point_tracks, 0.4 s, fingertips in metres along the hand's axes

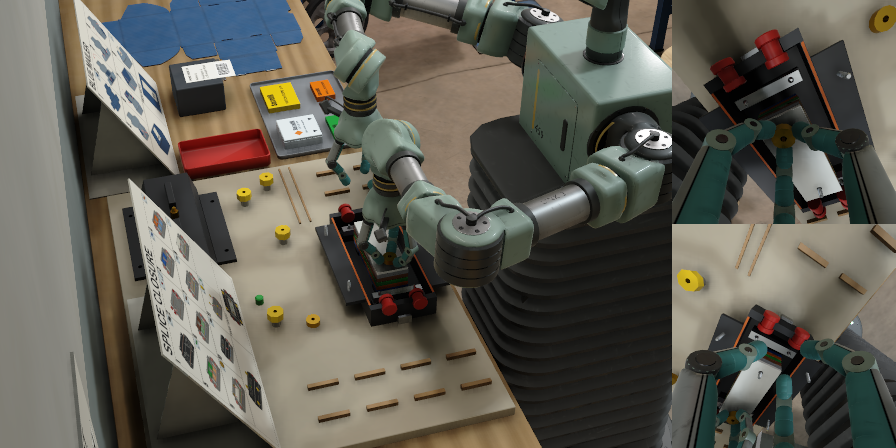R 47 -90 1947, 3 78 63, 96 -18 19, 40, tips 0 -28 146, 24 14 147, -24 14 146. L 95 55 1834, 2 79 62, -95 20 -22, 18, tips 0 18 145, 16 -9 146, -14 -8 145. Base. Camera 1291, -2 -78 -62
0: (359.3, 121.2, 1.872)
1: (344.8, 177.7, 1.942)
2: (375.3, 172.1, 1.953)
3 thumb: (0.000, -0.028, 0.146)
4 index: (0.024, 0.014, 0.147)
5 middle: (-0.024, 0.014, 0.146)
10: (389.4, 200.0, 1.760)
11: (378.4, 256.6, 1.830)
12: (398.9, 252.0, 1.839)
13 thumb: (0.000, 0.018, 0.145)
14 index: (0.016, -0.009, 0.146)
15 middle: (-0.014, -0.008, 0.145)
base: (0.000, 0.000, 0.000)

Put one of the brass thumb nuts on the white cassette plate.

0: (359.3, 121.1, 1.872)
1: (344.7, 177.6, 1.942)
2: (375.3, 172.0, 1.953)
3 thumb: (0.000, -0.029, 0.147)
4 index: (0.024, 0.014, 0.146)
5 middle: (-0.024, 0.014, 0.147)
10: (389.9, 201.2, 1.759)
11: (383.9, 252.4, 1.840)
12: (394.6, 257.9, 1.828)
13 thumb: (0.000, 0.010, 0.142)
14 index: (0.004, -0.002, 0.140)
15 middle: (-0.004, -0.003, 0.140)
